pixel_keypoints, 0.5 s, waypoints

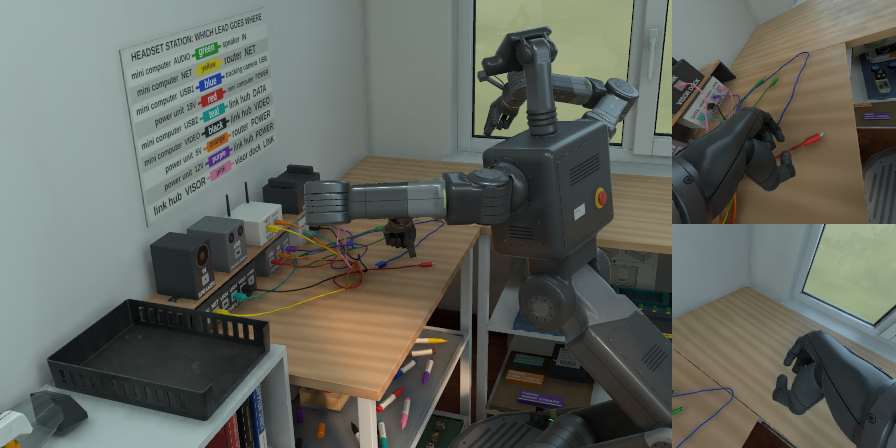R 426 -254 2244, -35 84 42, 17 -39 91, 6, tips 18 32 107, 18 63 107, 7 44 74, -10 40 66, -21 39 59. L 194 80 2048, 22 89 39, 15 37 -92, 7, tips 17 -32 107, 18 -63 108, 6 -44 74, -10 -40 66, -22 -39 60. Base. Camera 907, -6 -92 -38

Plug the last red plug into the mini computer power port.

R665309500647367502647365498t500500500i500500500m500500500r500500500l501500500 L564482500574546502572542498t500500500i500501500m500500500r500500500l500500500 B500500485
